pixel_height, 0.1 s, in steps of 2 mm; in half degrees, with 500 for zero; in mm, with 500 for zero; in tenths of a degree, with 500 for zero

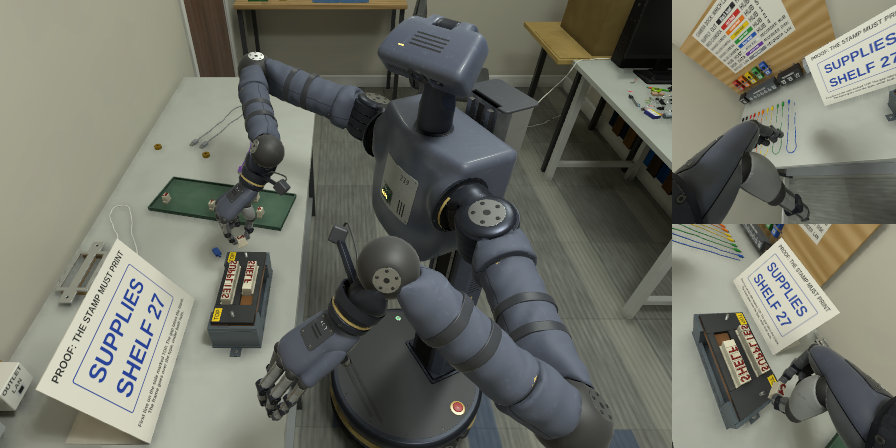R -231 728 752, 1 100 0, -85 0 -53, 7, tips 15 31 124, 15 60 126, 6 45 63, -10 42 56, -22 41 51. L -43 576 314, 0 100 0, 91 0 41, 96, tips 15 12 123, 21 -106 124, 4 -106 125, -12 -107 122, -28 -104 102. Base. Camera 1690, 0 67 74, 100 0 0

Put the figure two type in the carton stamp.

R240253481500531500493t502515495i503485495m500500500r500500500l501499501 L307376557500500500500 B500500500
